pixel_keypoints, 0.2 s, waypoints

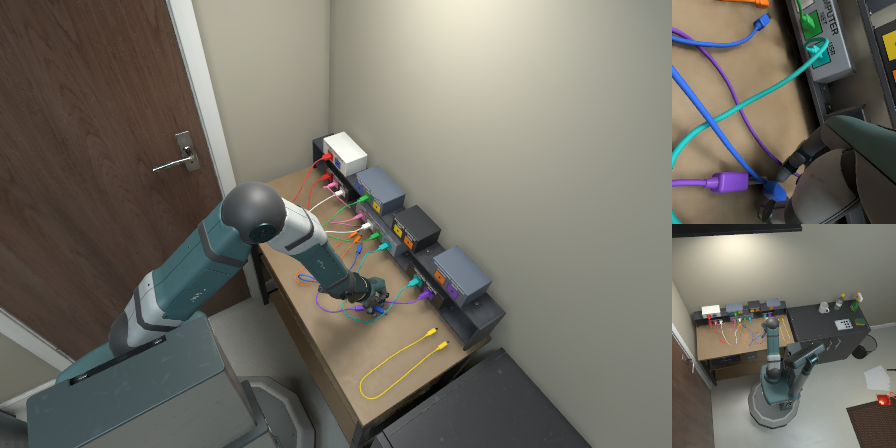R 119 239 1061, 25 81 54, 60 -56 56, 13, tips 15 27 124, 15 67 126, 7 44 74. Base. Camera 977, 3 -65 -76

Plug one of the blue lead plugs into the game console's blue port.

R532577500538627502543618498t500506500i500494500m500500500 B500500500
